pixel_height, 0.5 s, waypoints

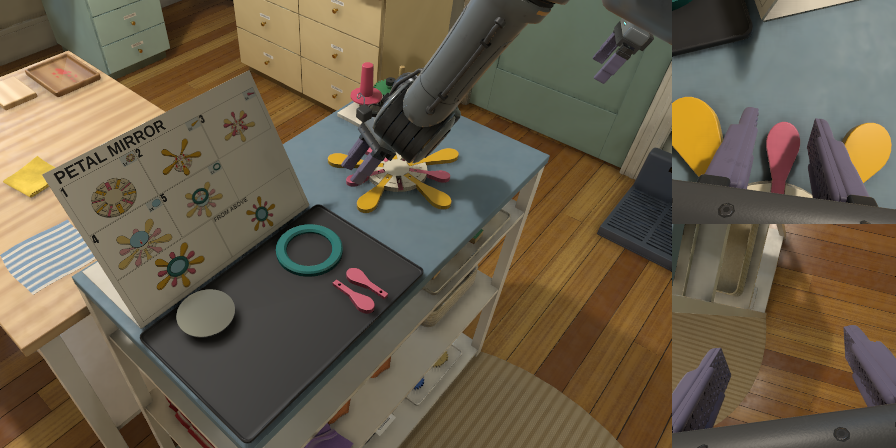R 642 677 1214, -36 93 8, 30 3 95, 94. L 42 776 939, -56 80 -21, -35 0 94, 42. Base. Camera 813, 0 71 71, 100 0 0

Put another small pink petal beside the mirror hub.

R600066136 L360223059500569499496 B500500500
